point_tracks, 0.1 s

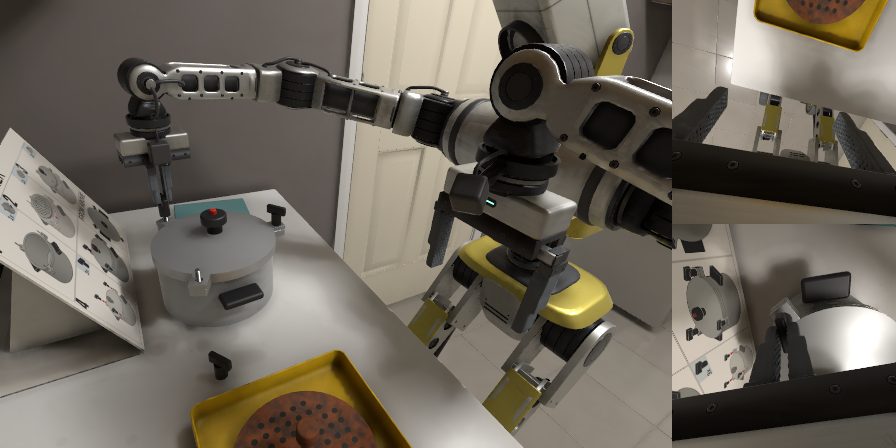R -331 -54 712, -7 87 49, 78 -25 57, 9. L 153 66 411, -8 87 49, -52 -45 72, 110. Base. Camera 501, 7 -87 -49
0: (150.4, 132.3, 0.654)
1: (152.9, 196.3, 0.704)
2: (168.8, 193.1, 0.720)
10: (507.2, 182.6, 0.353)
11: (432.3, 253.4, 0.458)
12: (527.6, 321.3, 0.364)
base: (0.000, 0.000, 0.000)

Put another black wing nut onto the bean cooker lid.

0: (151.3, 136.4, 0.658)
1: (156.2, 199.2, 0.711)
2: (167.2, 197.0, 0.722)
10: (507.1, 182.6, 0.353)
11: (432.2, 253.4, 0.458)
12: (527.5, 321.3, 0.364)
